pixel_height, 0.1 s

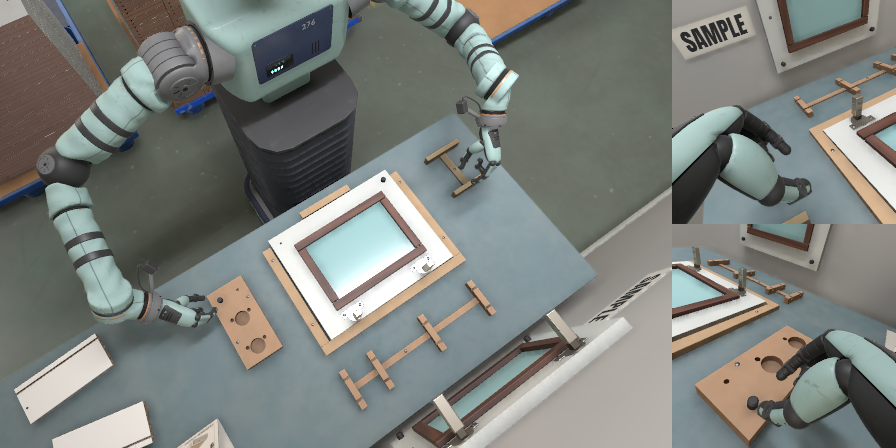R -291 958 155, 36 84 41, 75 0 -66, 16, tips 12 19 104, 13 59 105, 5 37 63. L 314 877 449, -41 87 -27, -55 0 84, 19, tips 12 -17 105, 13 -61 105, 6 -37 62. Base. Camera 1027, 0 94 34, 100 0 0

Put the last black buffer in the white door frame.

R205305066501500500499t500500500i499500500m500500499 L468172151500500500500t499500500i500500500m500500499 B500500500
